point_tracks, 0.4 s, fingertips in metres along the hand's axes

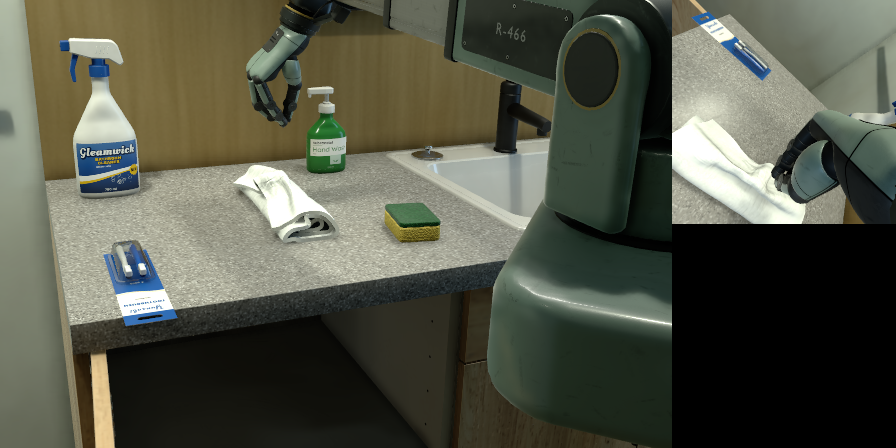R -83 -172 1242, 17 82 54, -92 33 -22, 0, tips 14 44 122, 22 52 126, 4 52 125, -13 50 121. Camera 419, 2 -94 -34
0: (266.9, 44.2, 1.177)
1: (288.9, 113.4, 1.244)
2: (277.2, 117.2, 1.240)
3 thumb: (0.014, 0.044, 0.122)
4 index: (0.022, 0.052, 0.126)
5 middle: (0.004, 0.052, 0.125)
6 ring: (-0.013, 0.050, 0.121)

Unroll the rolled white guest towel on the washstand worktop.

0: (260.8, 55.1, 1.185)
1: (285.1, 123.1, 1.252)
2: (269.7, 128.2, 1.246)
3 thumb: (0.015, 0.033, 0.125)
4 index: (0.021, 0.060, 0.127)
5 middle: (0.004, 0.061, 0.126)
6 ring: (-0.013, 0.059, 0.122)
